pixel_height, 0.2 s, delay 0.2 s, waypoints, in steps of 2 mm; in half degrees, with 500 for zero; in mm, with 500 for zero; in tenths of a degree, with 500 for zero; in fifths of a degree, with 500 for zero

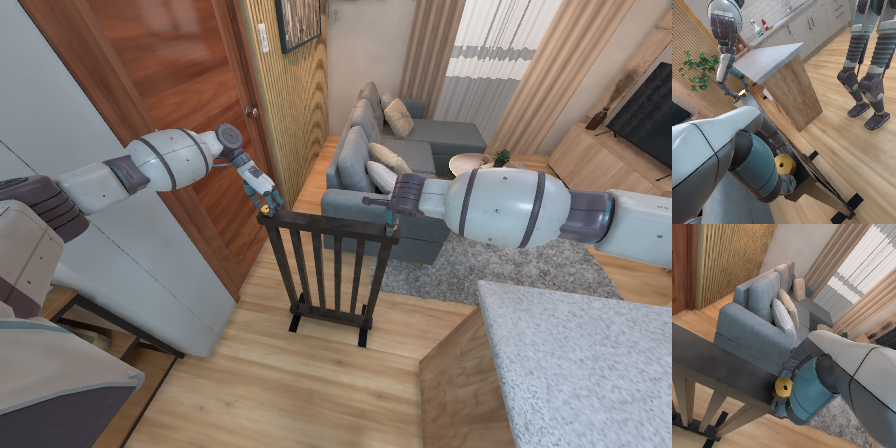R 185 548 521, 1 100 0, 28 0 96, 32, tips 22 33 153, 30 86 155, 5 84 154. L -255 549 609, -1 100 -1, -91 -1 42, 31, tips 20 -31 153, 31 -83 154, 5 -83 154. Base. Head 20 46. Camera 1458, 0 72 70, 100 0 0

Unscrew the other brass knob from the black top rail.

R389225455500421502486t503537487i499473492m501487495 L265208455501413499486t506462487i499524492m501513495 B500500500 E498501
